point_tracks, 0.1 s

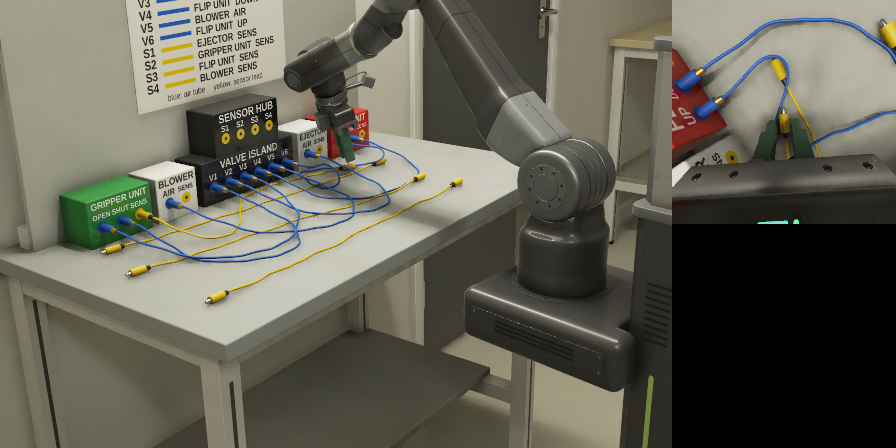R 24 -153 2009, 24 83 50, 39 39 -84, 18. Base. Camera 589, -4 -94 -35
0: (332.6, 103.5, 1.949)
1: (342.5, 150.0, 2.025)
2: (349.5, 155.7, 1.993)
base: (0.000, 0.000, 0.000)

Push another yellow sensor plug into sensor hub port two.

0: (332.8, 112.1, 1.956)
1: (342.5, 158.2, 2.032)
2: (349.5, 163.9, 2.000)
